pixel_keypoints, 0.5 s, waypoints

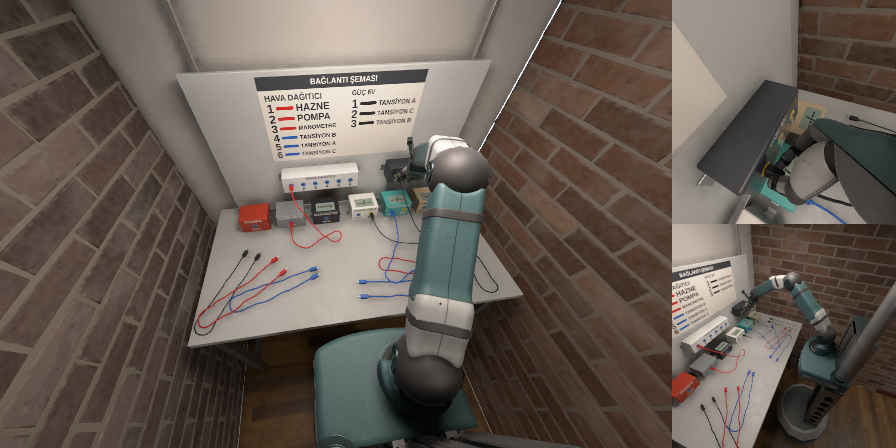R 274 -197 958, -51 10 85, 86 14 50, 3, tips 15 32 123, 16 55 126, 7 45 63. Base. Head -7 50. Camera 811, 0 -64 -77

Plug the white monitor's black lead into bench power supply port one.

R586417501557427489568433513t500468500i499533499m500499506
